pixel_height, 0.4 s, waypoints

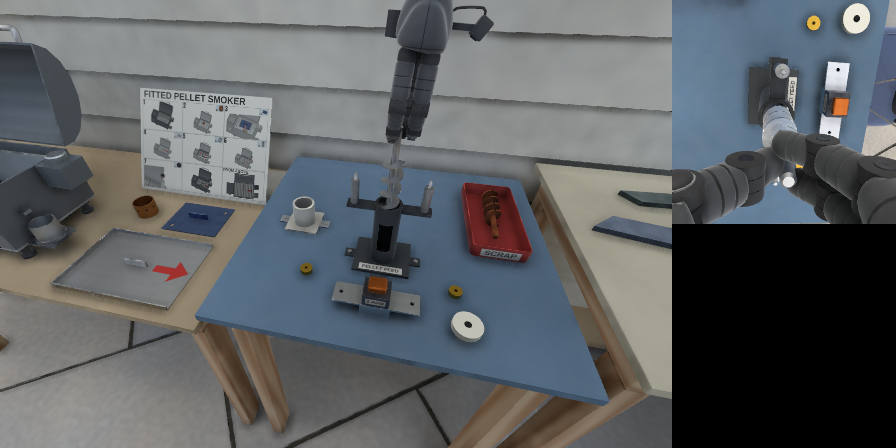R 107 210 475, -7 99 -8, -21 -9 -97, 0, tips 0 -11 176, 15 1 174, -15 13 178. Base. Camera 507, 0 65 76, 100 0 0

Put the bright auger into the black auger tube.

R396171218501500498500t500514494i500494497m500479490 B500500500
